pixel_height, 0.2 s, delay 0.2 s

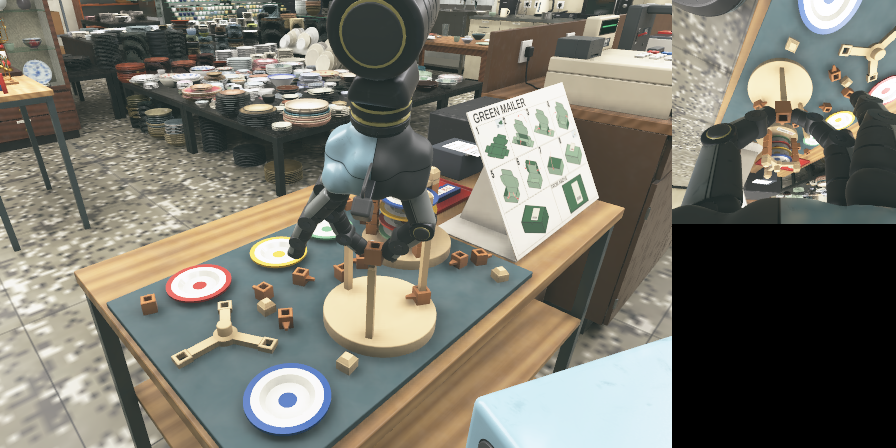R 47 291 497, 2 96 27, -96 -6 28, 16, tips 0 -22 175, 30 94 177, 0 17 177, -30 95 176. Camera 480, 0 47 88, 100 0 0

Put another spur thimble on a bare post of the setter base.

R372247182501502503485t500514494i500500500m500480492r500500500
